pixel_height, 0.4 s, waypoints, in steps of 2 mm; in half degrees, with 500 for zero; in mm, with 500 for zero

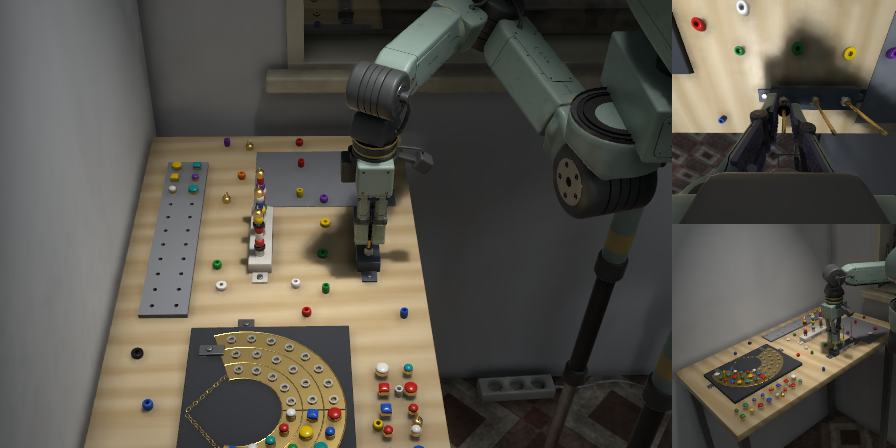R 66 858 992, 0 100 0, -3 0 100, 15. Camera 1731, 1 65 76, 100 -2 0

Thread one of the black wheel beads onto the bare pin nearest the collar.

R368236427500500500485
